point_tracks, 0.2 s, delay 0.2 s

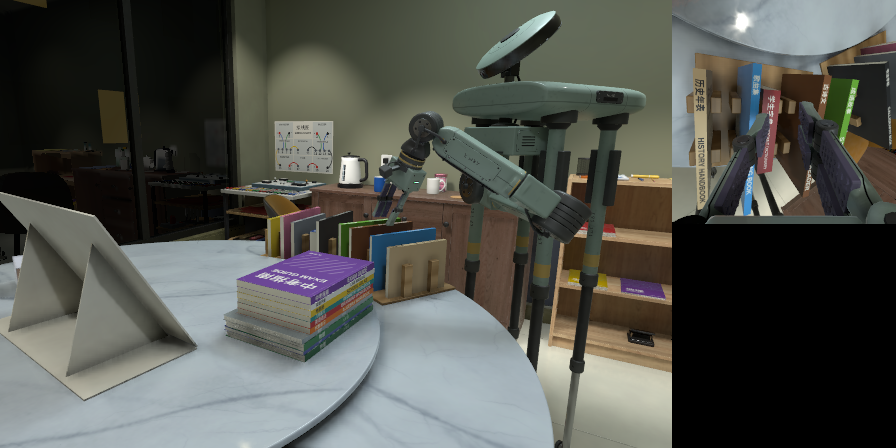R 132 -24 1106, -32 83 46, -53 -56 64, 31. Base. Camera 379, 1 -98 -21
0: (404.0, 173.1, 1.051)
1: (391.7, 219.2, 1.090)
2: (379.8, 208.5, 1.122)
base: (0.000, 0.000, 0.000)

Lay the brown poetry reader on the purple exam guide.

0: (389.4, 166.3, 1.142)
1: (389.1, 211.8, 1.157)
2: (378.0, 206.7, 1.198)
